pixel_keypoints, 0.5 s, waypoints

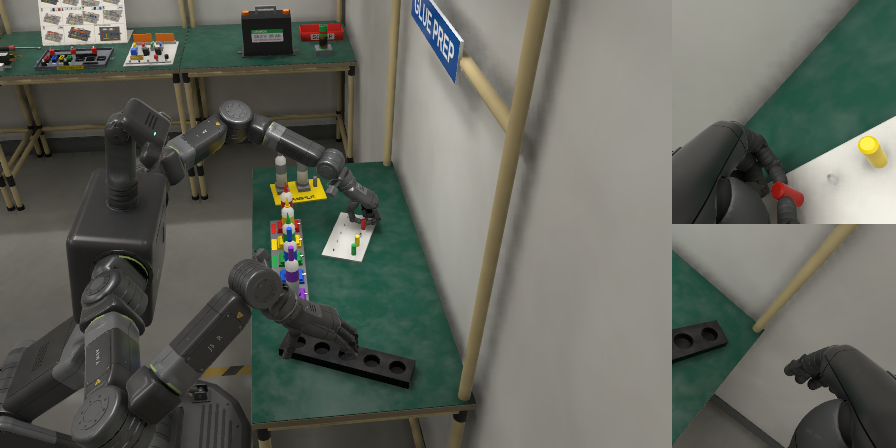R -32 233 1154, 0 80 60, 98 -12 16, 96, tips 15 -12 123, 21 106 124, 4 106 125, -13 107 122, -28 104 102. L 86 1 1883, 0 80 60, -99 -9 12, 3, tips 18 -33 106, 19 -58 108, 7 -44 72, -10 -40 64, -21 -39 58. Base. Camera 1898, 0 -80 -60

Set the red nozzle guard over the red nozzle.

R481615500 L523419476519470477525471477t500495498i501507497m500500494r500500494l501499496 B500500500
